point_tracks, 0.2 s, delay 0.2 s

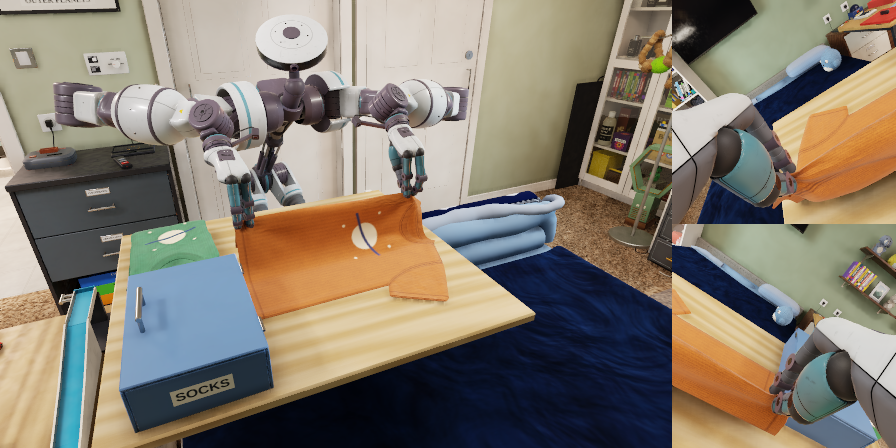R -206 -9 924, 12 97 22, 34 17 -92, 0, tips 22 48 154, 33 63 155, 6 62 154. L 185 -87 1059, 10 97 23, -35 -18 92, 0, tips 21 -43 154, 29 -63 155, 6 -61 153. Base. Camera 1407, -2 -89 -46
0: (233.2, 165.2, 0.897)
1: (242.1, 218.1, 0.933)
2: (243.3, 219.5, 0.915)
3: (0.022, 0.048, 0.154)
4: (0.033, 0.063, 0.155)
5: (0.006, 0.062, 0.154)
10: (404.1, 141.6, 1.031)
11: (405.2, 188.7, 1.068)
12: (409.2, 189.5, 1.049)
13: (0.021, -0.043, 0.154)
14: (0.029, -0.063, 0.155)
15: (0.006, -0.061, 0.153)
base: (0.000, 0.000, 0.000)

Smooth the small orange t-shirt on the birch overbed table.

0: (232.8, 173.5, 0.934)
1: (241.3, 224.0, 0.971)
2: (242.5, 225.5, 0.952)
3: (0.024, 0.079, 0.141)
4: (0.028, 0.042, 0.146)
5: (0.007, 0.054, 0.150)
10: (397.5, 149.2, 1.068)
11: (398.7, 194.4, 1.105)
12: (402.4, 195.3, 1.087)
13: (0.024, -0.075, 0.141)
14: (0.029, -0.041, 0.146)
15: (0.007, -0.055, 0.149)
